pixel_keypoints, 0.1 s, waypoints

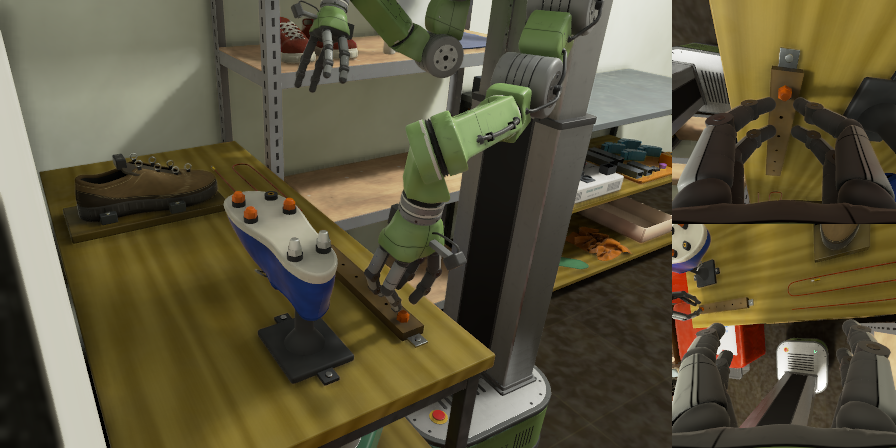R -34 -307 1158, -19 98 0, -45 -9 89, 126, tips 18 -74 147, 18 74 147, -18 74 147, -18 -74 147. L 95 105 837, -13 80 58, -81 25 -53, 19, tips 19 17 146, 18 -17 146, -18 -17 146, -18 17 146. Base. Camera 538, 2 -88 -47

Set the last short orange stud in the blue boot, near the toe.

R494201500 L576525512549623508570609512t500501501i500499501m500498501r500502501 B500500499
